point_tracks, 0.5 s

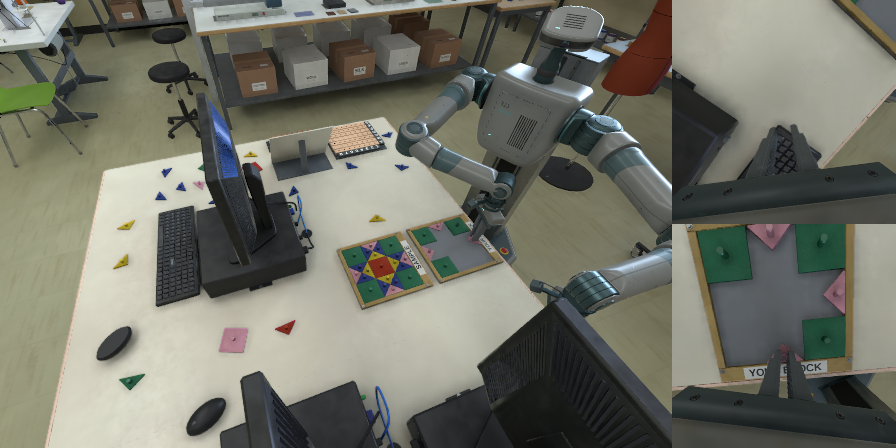R 535 46 1187, -1 65 76, -9 -75 65, 11. L 563 314 877, 0 65 76, 43 -69 58, 26. Base. Camera 959, 0 -65 -76
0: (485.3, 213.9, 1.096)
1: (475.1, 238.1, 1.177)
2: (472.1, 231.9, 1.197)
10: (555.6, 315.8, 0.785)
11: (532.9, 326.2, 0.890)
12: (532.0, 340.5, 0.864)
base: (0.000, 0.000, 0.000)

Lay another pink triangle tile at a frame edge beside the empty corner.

0: (485.7, 213.5, 1.094)
1: (476.2, 239.3, 1.171)
2: (471.7, 230.0, 1.200)
